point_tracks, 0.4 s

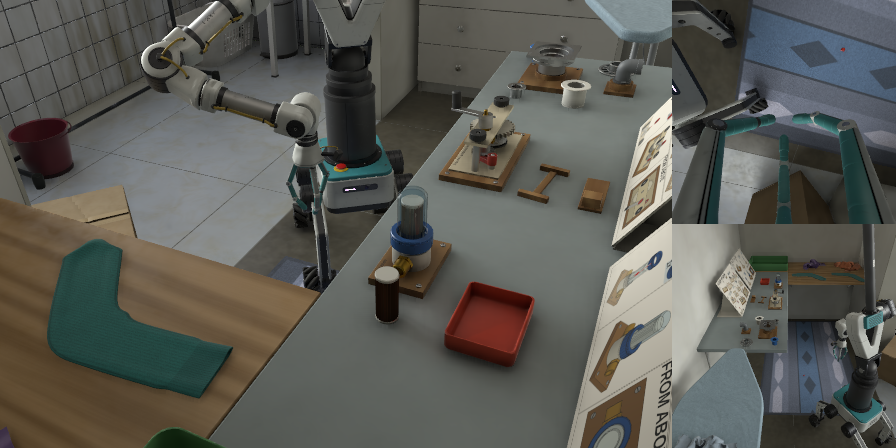R -66 -48 1752, 5 82 57, -66 46 -59, 30, tips 0 -21 199, 19 11 199, -19 11 199. Base. Camera 1377, -5 -83 -56
0: (308.2, 168.4, 1.684)
1: (317.6, 201.7, 1.767)
2: (305.2, 209.7, 1.737)
3: (0.000, -0.021, 0.199)
4: (0.019, 0.011, 0.199)
5: (-0.019, 0.011, 0.199)
base: (0.000, 0.000, 0.000)

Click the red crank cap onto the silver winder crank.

0: (309.5, 183.3, 1.709)
1: (318.7, 215.5, 1.793)
2: (306.4, 223.6, 1.763)
